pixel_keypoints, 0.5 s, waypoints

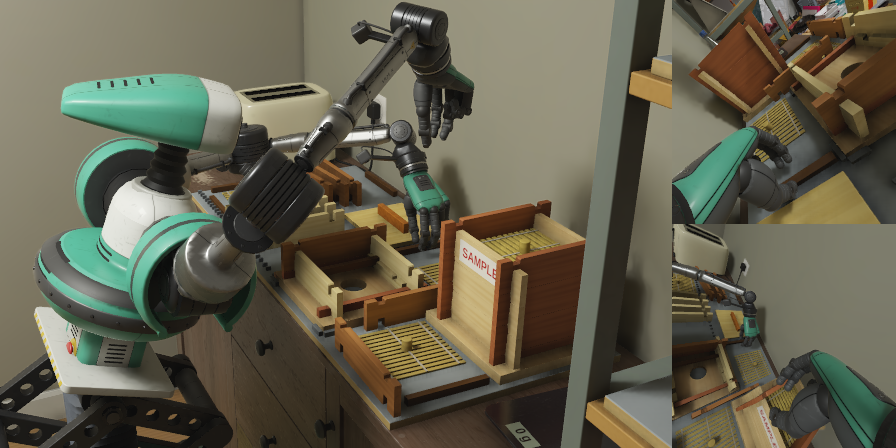R 153 -141 1442, -1 91 41, 49 -36 79, 31, tips 15 24 124, 24 70 125, 6 69 125, -10 40 66, -21 39 59. L 173 34 1870, 2 92 38, -43 -34 84, 24, tips 15 -28 124, 23 -66 125, 6 -67 125, -10 -40 66, -21 -39 60. Base. Camera 842, 0 -91 -41

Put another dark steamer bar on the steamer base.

R599254500588373499603358501t500500500i500500500m500500500r500500499l500500500 L586448497579525498591537496t500500500i500500500m500500500r500499500l500500500 B500500500
